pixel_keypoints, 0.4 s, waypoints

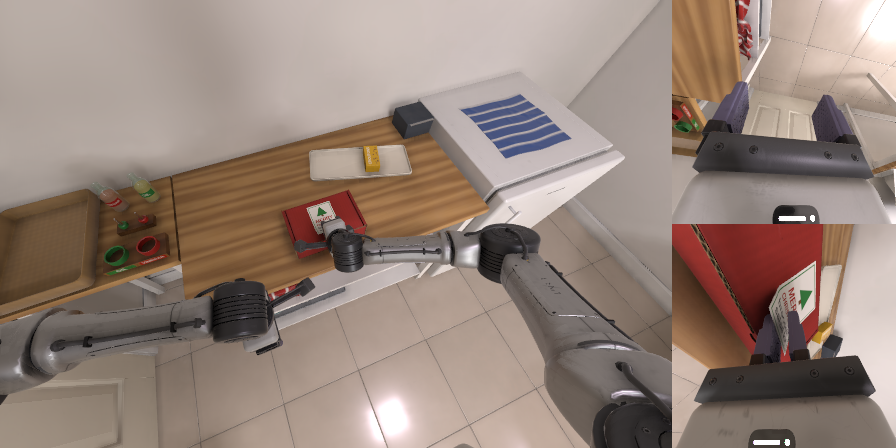R -21 12 766, -28 -31 91, -23 -90 -38, 13. L -141 200 529, -3 43 90, 37 84 -39, 80. Base. Camera 763, 0 -49 -87

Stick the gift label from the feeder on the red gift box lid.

R507532462496521472494501469 L414635500
